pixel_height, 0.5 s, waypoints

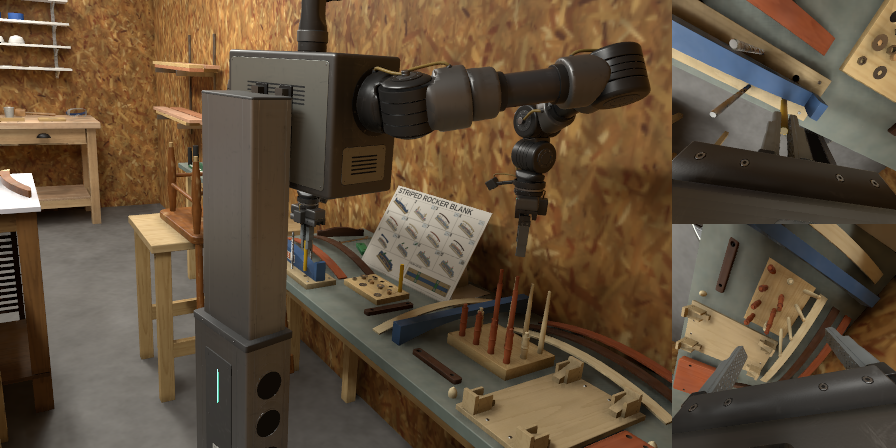R 453 385 1282, 0 100 0, 30 0 95, 110. L -64 545 1698, -1 100 0, 70 0 -71, 10. Base. Camera 667, 1 27 96, 100 -5 0

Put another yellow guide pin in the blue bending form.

R520243282 L306253092500500500490
